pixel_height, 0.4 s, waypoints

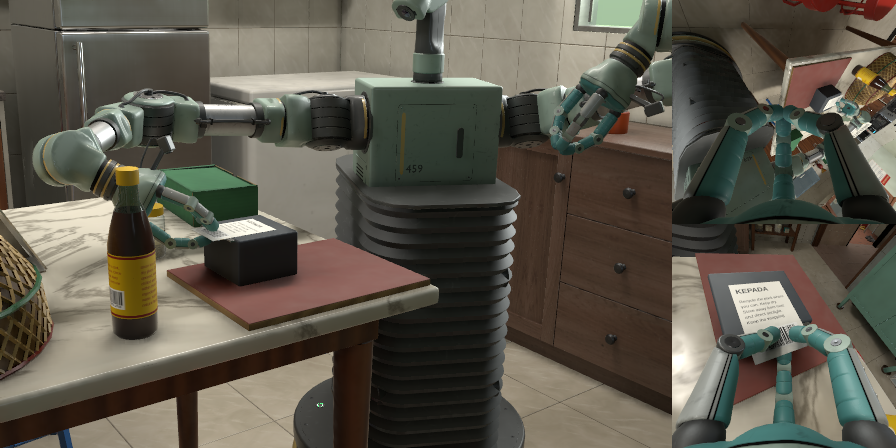R -196 358 1211, 88 47 6, -4 21 -98, 13, tips 0 -13 147, 13 8 147, -13 8 147. L 369 223 1274, -59 80 -11, -23 -30 -92, 0, tips 0 7 146, 7 -4 147, -7 -5 147. Base. Camera 453, 1 27 96, 100 -2 0

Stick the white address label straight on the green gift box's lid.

R206228095500500501487t500508499i494496500m502499499 L563143230500500500500t500497498i495502498m505503497 B500500500
